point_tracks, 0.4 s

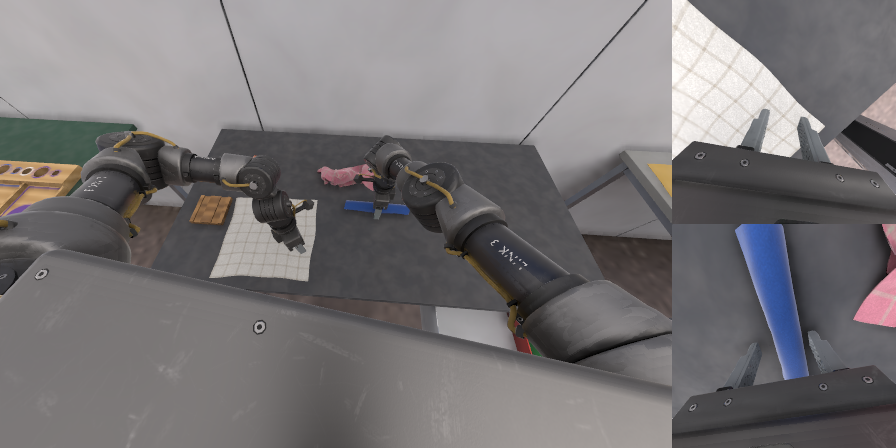R 153 -61 845, 0 50 87, 10 -86 50, 66. L -117 63 715, 17 50 85, 44 73 -52, 40. Base. Head 12 60. Camera 1523, 0 -50 -87
0: (381.4, 186.6, 0.741)
1: (375.5, 216.6, 0.824)
2: (375.7, 197.7, 0.866)
10: (284.6, 224.1, 0.614)
11: (301.6, 250.4, 0.699)
12: (295.0, 235.7, 0.731)
base: (0.000, 0.000, 0.000)
head: (0.210, 1.048)

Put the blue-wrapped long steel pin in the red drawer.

0: (381.8, 187.0, 0.748)
1: (375.9, 215.8, 0.833)
2: (376.1, 198.7, 0.871)
10: (284.8, 224.1, 0.613)
11: (301.7, 250.4, 0.699)
12: (295.1, 235.7, 0.731)
